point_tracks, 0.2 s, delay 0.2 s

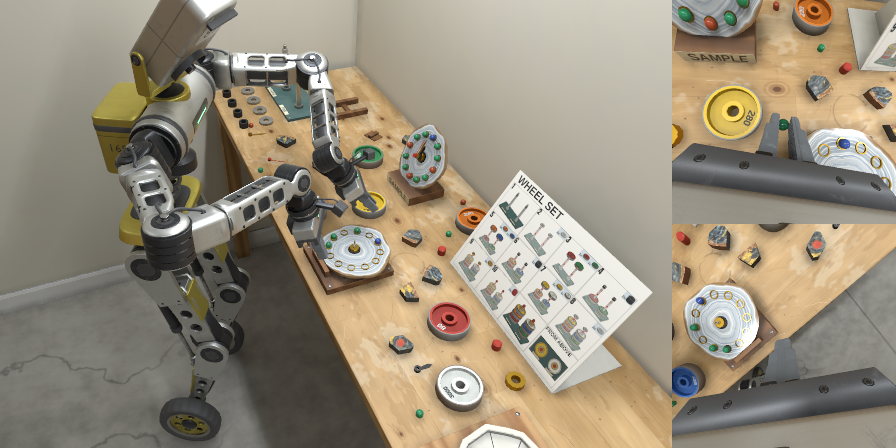R -31 65 1304, 27 74 62, -10 66 -74, 0. L 98 -52 1571, 57 54 62, 17 66 -73, 14. Base. Camera 1088, 2 -75 -66
0: (304.7, 212.0, 1.230)
1: (321.6, 248.9, 1.312)
2: (320.6, 255.2, 1.297)
10: (346.4, 177.7, 1.497)
11: (372.5, 207.9, 1.559)
12: (369.9, 199.8, 1.584)
base: (0.000, 0.000, 0.000)

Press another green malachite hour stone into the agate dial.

0: (304.7, 211.7, 1.229)
1: (321.6, 248.7, 1.311)
2: (320.6, 254.9, 1.296)
10: (341.4, 192.5, 1.443)
11: (368.4, 222.2, 1.507)
12: (367.2, 217.1, 1.522)
